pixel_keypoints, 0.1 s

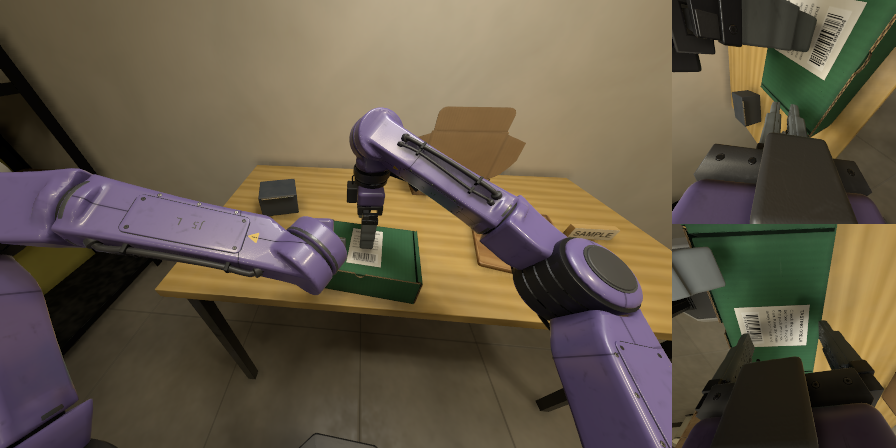R 69 8 521, 0 75 66, 5 -66 75, 94. L -26 39 478, 4 1 100, -3 100 -1, 13. Base. Head 9 40. Camera 461, 0 -77 -64

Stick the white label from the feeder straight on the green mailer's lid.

R541435487536530488533481490 L476527497484534497484511499 B500500500
